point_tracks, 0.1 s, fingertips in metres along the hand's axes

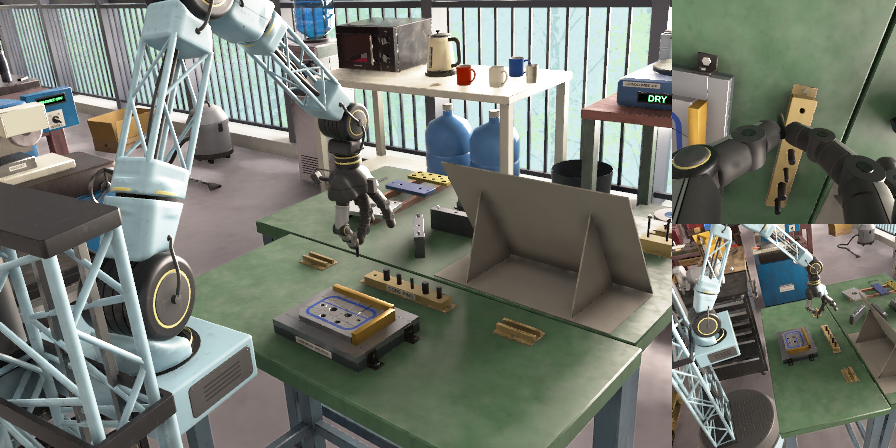R 48 30 1589, 11 90 42, 57 -40 71, 1, tips 0 -15 175, 30 104 172, 0 10 178, -30 101 173. Camera 767, -9 -92 -38
0: (350.2, 187.7, 1.539)
1: (353.1, 238.1, 1.581)
2: (358.3, 234.2, 1.597)
3 thumb: (0.000, -0.015, 0.175)
4 index: (0.030, 0.104, 0.172)
5 middle: (0.000, 0.010, 0.178)
6 ring: (-0.030, 0.101, 0.173)

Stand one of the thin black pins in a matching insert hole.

0: (340.1, 195.5, 1.497)
1: (343.5, 246.9, 1.539)
2: (348.6, 243.1, 1.553)
3 thumb: (0.000, -0.002, 0.169)
4 index: (0.030, 0.099, 0.174)
5 middle: (0.000, -0.011, 0.167)
6 ring: (-0.030, 0.096, 0.176)
